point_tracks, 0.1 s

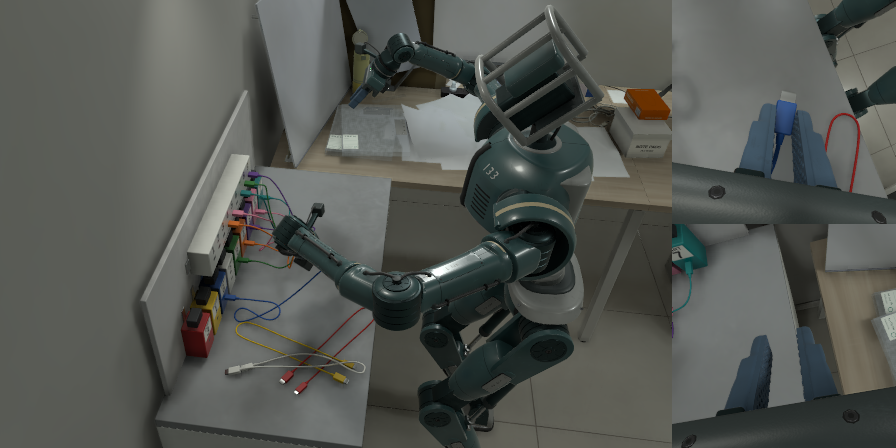R 52 -352 1812, -58 56 59, 13 -65 75, 22. L -20 89 1495, 36 34 87, 77 42 -48, 15. Base. Camera 1175, 2 -76 -65
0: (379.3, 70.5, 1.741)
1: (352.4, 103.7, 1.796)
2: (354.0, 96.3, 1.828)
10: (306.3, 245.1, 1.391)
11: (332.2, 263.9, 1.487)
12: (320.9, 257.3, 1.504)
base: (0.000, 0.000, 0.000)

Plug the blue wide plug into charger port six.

0: (379.2, 70.6, 1.741)
1: (352.3, 103.8, 1.797)
2: (353.9, 96.4, 1.828)
10: (305.9, 240.0, 1.383)
11: (326.0, 255.4, 1.488)
12: (318.7, 252.5, 1.496)
